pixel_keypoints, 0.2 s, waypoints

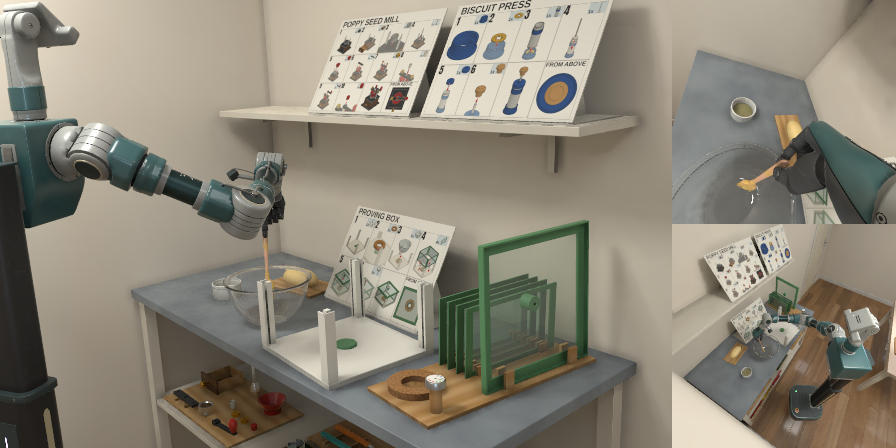R -203 25 1987, -1 99 11, -8 -11 99, 0, tips 16 38 124, 17 54 125, 7 45 63, -10 43 56, -22 41 51. Base. Camera 710, -5 -97 -23

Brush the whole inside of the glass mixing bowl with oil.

R429464502430527502430524506t502510497i502488496m500500500r500499500l501499501 B500500500
